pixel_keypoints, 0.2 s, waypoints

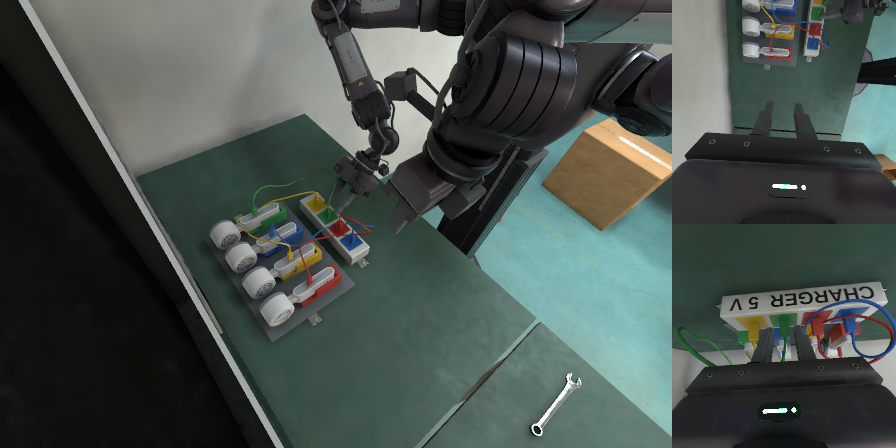R -6 -49 883, -59 75 30, 61 65 -45, 29. L 90 -9 438, -20 45 87, 79 -45 42, 29. Base. Camera 734, 7 -61 -79

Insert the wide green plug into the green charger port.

R528388444497440462509457461 L614402502581476501555499501 B500500500
